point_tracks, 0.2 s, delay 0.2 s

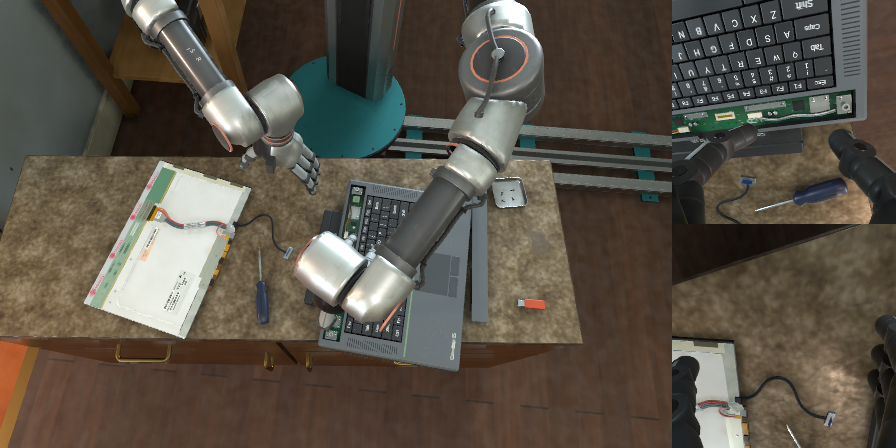R -116 -108 953, -8 35 93, 97 23 0, 126, tips 0 -76 145, 23 74 147, 0 74 146, -23 74 146. L 10 127 825, 8 30 95, -42 88 -25, 54, tips 0 44 145, 23 -100 131, 0 -28 147, -23 -103 129. Base. Camera 1568, -1 -37 -93
0: (276.6, 140.3, 0.841)
1: (244.2, 162.5, 0.953)
2: (313.3, 178.7, 0.953)
3: (0.000, -0.076, 0.145)
4: (0.023, 0.074, 0.147)
5: (0.000, 0.074, 0.146)
6: (-0.023, 0.074, 0.146)
10: (335.4, 282.0, 0.711)
11: (331.9, 313.7, 0.816)
12: (349.1, 275.5, 0.834)
13: (0.000, 0.044, 0.145)
14: (0.023, -0.100, 0.131)
15: (0.000, -0.028, 0.147)
16: (-0.023, -0.103, 0.129)
base: (0.000, 0.000, 0.000)

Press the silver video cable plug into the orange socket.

0: (276.5, 140.4, 0.841)
1: (244.1, 162.5, 0.953)
2: (313.2, 178.7, 0.953)
3: (0.000, -0.075, 0.145)
6: (-0.023, 0.074, 0.147)
10: (382.4, 291.9, 0.708)
11: (378.2, 308.7, 0.821)
12: (376.7, 278.5, 0.830)
13: (0.000, 0.027, 0.145)
14: (0.023, -0.102, 0.130)
15: (0.000, -0.023, 0.147)
